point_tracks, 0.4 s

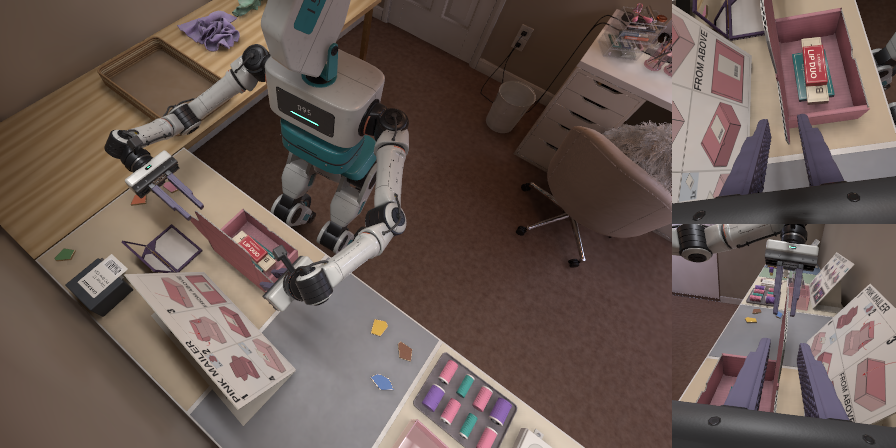R -376 -37 977, 75 67 -2, -62 68 -40, 32. L -170 145 968, -49 8 87, 62 -67 41, 32. Base. Camera 1132, 6 -48 -88
0: (158.1, 178.5, 0.979)
1: (199.3, 202.4, 0.987)
2: (184.1, 215.6, 0.966)
10: (287.1, 281.4, 0.864)
11: (276.4, 271.7, 0.979)
12: (262.7, 286.4, 0.958)
base: (0.000, 0.000, 0.000)

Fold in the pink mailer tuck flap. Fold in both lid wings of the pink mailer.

0: (167.7, 187.2, 0.978)
1: (208.9, 211.2, 0.987)
2: (193.8, 224.4, 0.966)
10: (281.6, 280.3, 0.895)
11: (271.8, 271.0, 1.009)
12: (258.3, 285.2, 0.988)
